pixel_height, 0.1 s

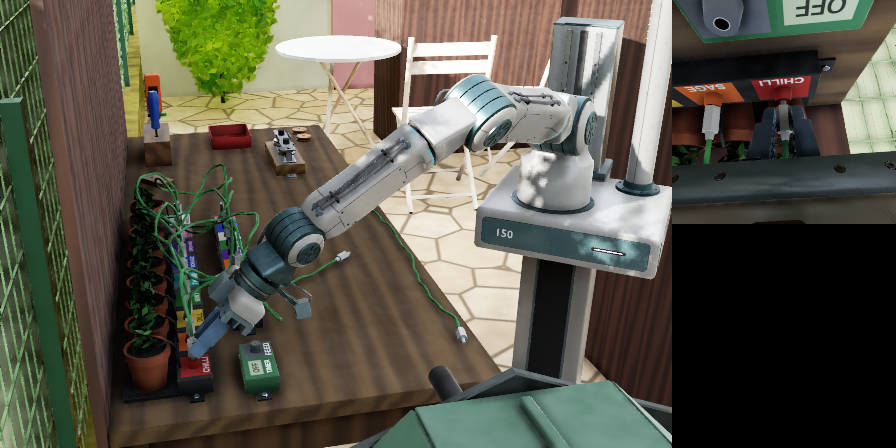R -211 634 1019, -67 73 -15, 22 0 -98, 15. Base. Camera 699, 0 39 92, 100 0 0

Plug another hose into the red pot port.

R198351050501500498485 B500500500
